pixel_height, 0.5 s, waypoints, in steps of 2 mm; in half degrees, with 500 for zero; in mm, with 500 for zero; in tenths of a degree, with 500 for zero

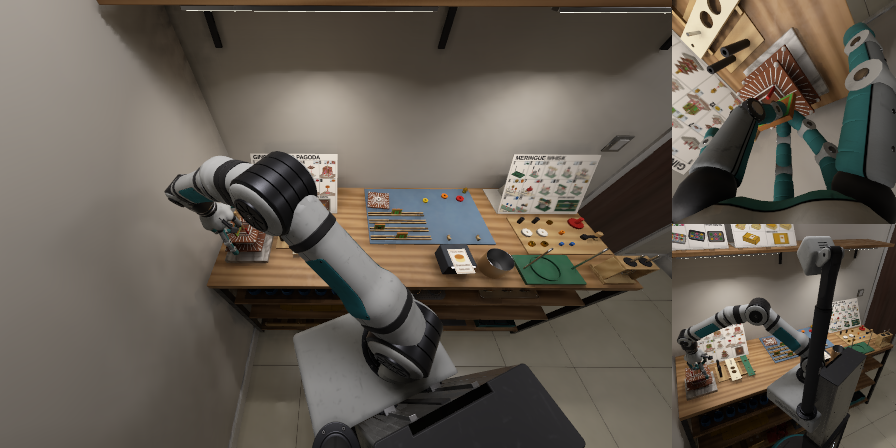R -375 656 496, 9 97 24, -100 8 5, 4, tips 0 -9 146, 90 -30 145, 6 8 147, -6 8 146, -90 -29 145. Base. Camera 1761, 0 78 62, 100 0 0

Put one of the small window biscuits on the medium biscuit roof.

R224219543501495500496t500519488i500500500m489486489r510486490l500500500 B500500500
